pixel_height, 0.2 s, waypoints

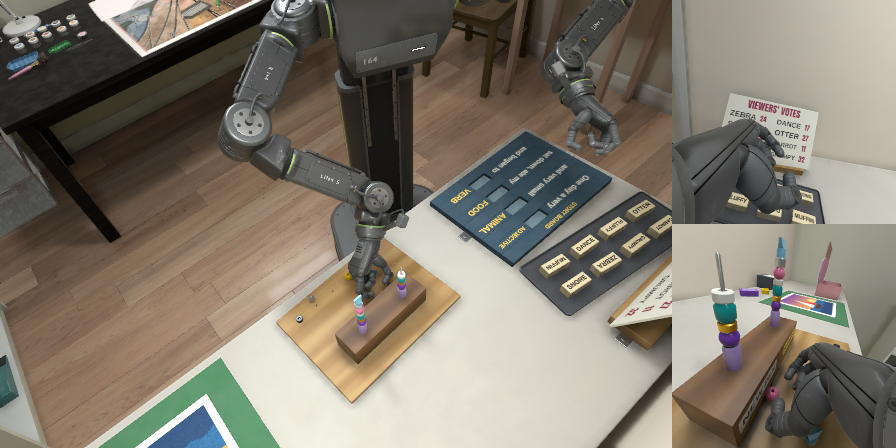R -19 878 523, 35 85 -39, -74 0 -67, 16, tips 14 20 90, 14 59 92, 6 37 62, -8 33 55, -18 33 50. L 396 670 667, -40 56 -73, -84 9 53, 12, tips 14 -22 90, 14 -57 92, 5 -36 62, -8 -34 56, -18 -33 50. Base. Camera 906, -10 77 63, 99 13 0

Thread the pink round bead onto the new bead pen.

R383296015500500500501i500500500m500501499r500500500l501500499 L586154236t500500500i500500500m500500500r500500500l500501500 B500500500
